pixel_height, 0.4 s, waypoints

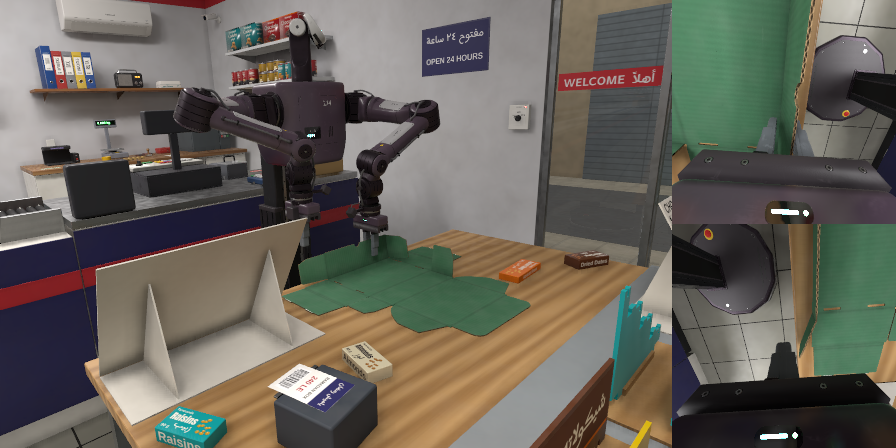R -110 380 1255, 0 100 0, 66 0 -75, 0. L 92 449 1350, 0 100 1, -65 0 76, 20. Base. Camera 493, -1 25 97, 100 5 0

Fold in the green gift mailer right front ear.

R304241113500500500500 L370250045500500500480 B500500500
